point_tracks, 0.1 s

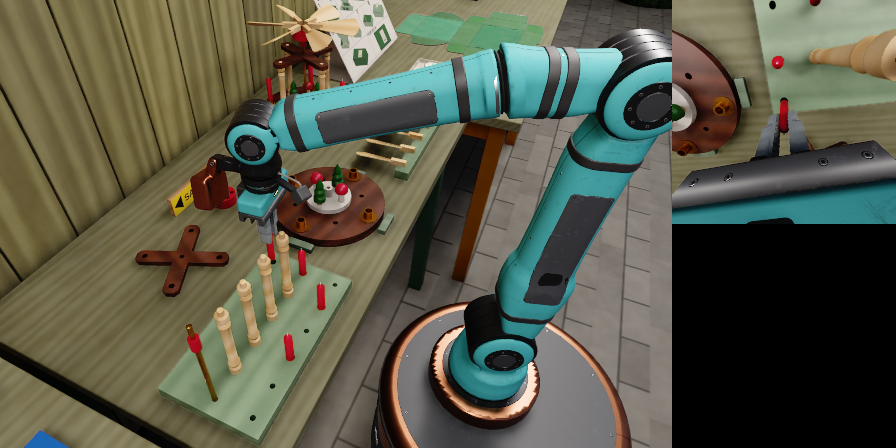R -128 18 913, 0 73 68, -32 65 -69, 13. Camera 742, 0 -73 -68
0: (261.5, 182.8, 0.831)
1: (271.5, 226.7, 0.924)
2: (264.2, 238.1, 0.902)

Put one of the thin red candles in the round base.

0: (260.5, 176.3, 0.821)
1: (270.4, 222.1, 0.913)
2: (264.0, 232.0, 0.894)
